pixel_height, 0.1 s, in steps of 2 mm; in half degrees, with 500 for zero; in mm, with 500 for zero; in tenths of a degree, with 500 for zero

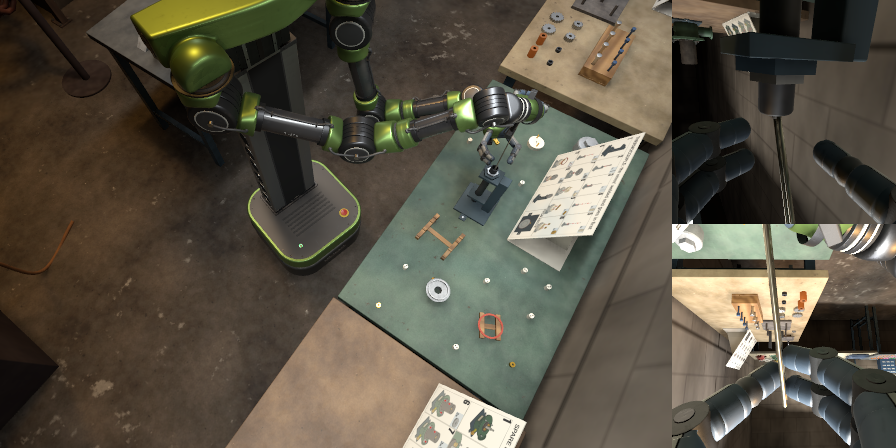R 515 880 751, 47 54 70, -85 7 52, 0, tips 0 -9 145, 12 7 146, -12 7 146. L 477 1043 666, -10 1 -100, 99 -3 -10, 40, tips 0 29 145, 12 -31 146, -12 -27 146. Base. Camera 2042, -2 92 40, 100 2 0

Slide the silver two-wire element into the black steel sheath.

R529099581t500508496i500494497m500494497 L499149502500500500499t500500500i500503500m500499500 B500500500
